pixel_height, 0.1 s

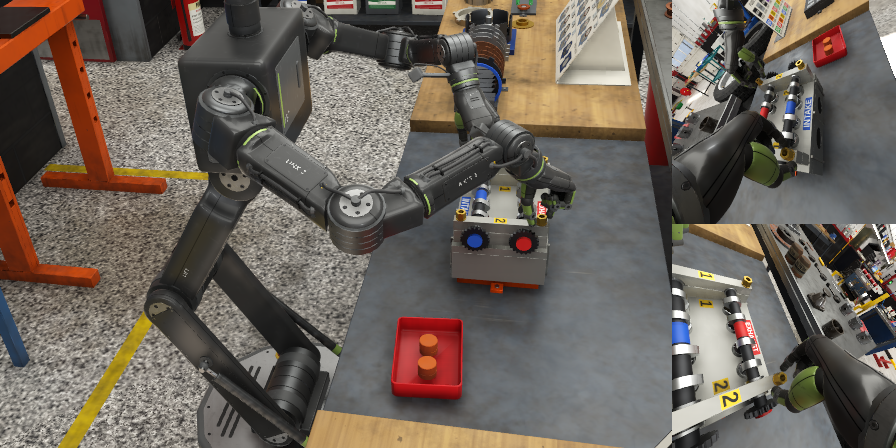R 321 858 1223, -1 100 -1, 86 1 51, 14, tips 15 26 124, 15 67 125, 6 43 70, -9 40 63, -21 39 58. L 223 860 1468, 0 100 0, -33 0 94, 13, tips 16 -27 124, 15 -67 125, 6 -43 70, -10 -40 63, -21 -39 56. Base. Camera 1026, -4 57 82, 100 7 0

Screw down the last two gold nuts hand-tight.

R541215167501455500499t500501500i500500500m500500505r499500503l500500502 L470154166500455500499t499499500i499501500m500500505r500500503l500500504
